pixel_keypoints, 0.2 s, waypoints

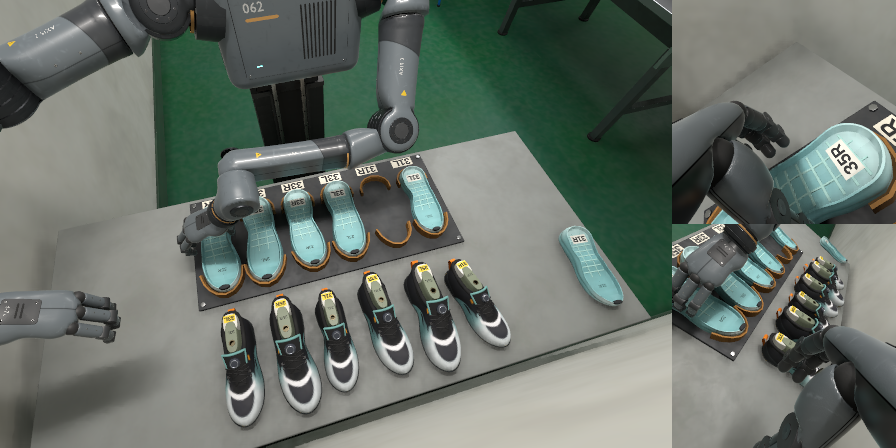R -416 159 550, -15 51 85, 97 -10 23, 73, tips 17 2 123, 28 91 125, 6 91 125, -17 91 121. L -301 27 819, -5 39 92, 97 -21 14, 76, tips 17 0 124, 28 -93 125, 6 -93 125, -17 -93 121. Base. Camera 796, 1 -49 -87

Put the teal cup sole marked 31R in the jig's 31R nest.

R201609500213651501275638499t500500500i500500500m500499500r500499500 L351467442392495450346508449t500501500i500500500m500500500r500500500 B500500500
